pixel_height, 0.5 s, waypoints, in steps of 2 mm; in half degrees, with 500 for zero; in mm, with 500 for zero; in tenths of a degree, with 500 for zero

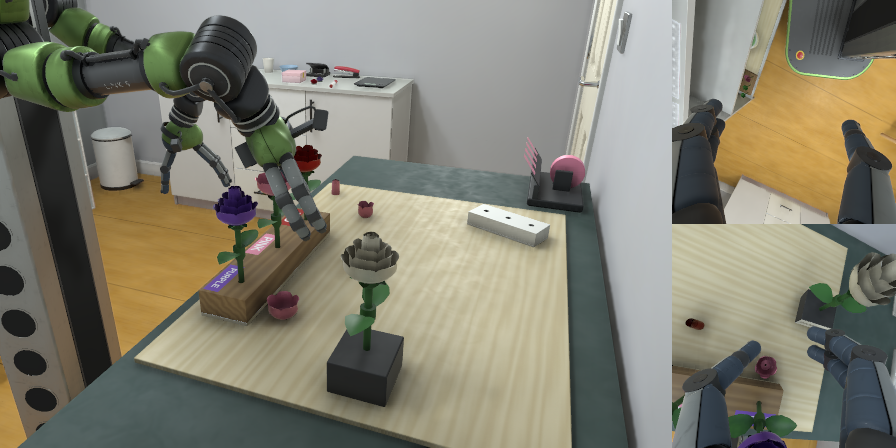R -31 298 656, 45 85 -26, -3 -28 -96, 51, tips 0 -35 146, 12 33 147, -12 34 147. L -326 439 1172, 15 99 0, -99 15 1, 126, tips 0 75 145, 12 -74 147, -12 -74 147. Base. Camera 1308, 0 42 91, 100 0 0

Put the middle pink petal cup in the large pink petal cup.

R302269467540550536501t500500500i500500500m500500500 L194182434 B500500500
